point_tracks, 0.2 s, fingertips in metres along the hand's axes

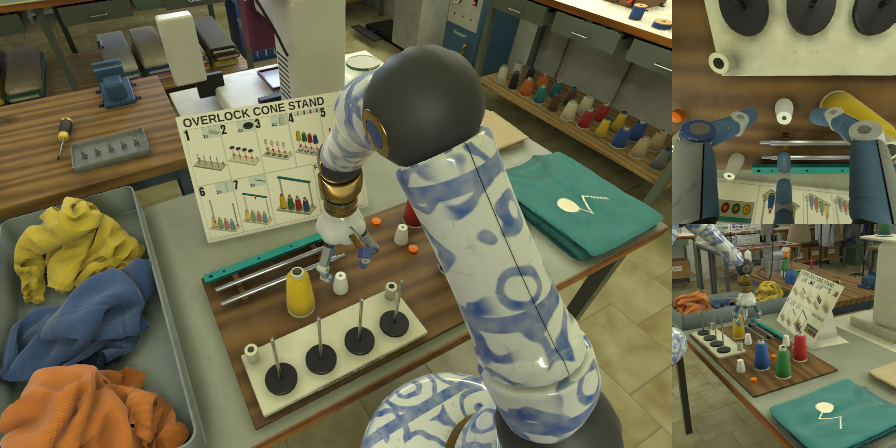R 10 78 825, 2 72 69, -100 -2 5, 67, tips 0 -42 146, 36 21 146, -36 21 147. Base. Camera 732, -1 -72 -70
0: (339.7, 218.2, 0.742)
1: (361.9, 262.1, 0.823)
2: (318.6, 261.0, 0.827)
3 thumb: (0.000, -0.042, 0.146)
4 index: (0.036, 0.021, 0.146)
5 middle: (-0.036, 0.021, 0.147)
base: (0.000, 0.000, 0.000)

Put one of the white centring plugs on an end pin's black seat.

0: (339.3, 219.0, 0.744)
1: (361.1, 262.5, 0.826)
2: (317.9, 261.2, 0.830)
4 index: (0.035, 0.021, 0.146)
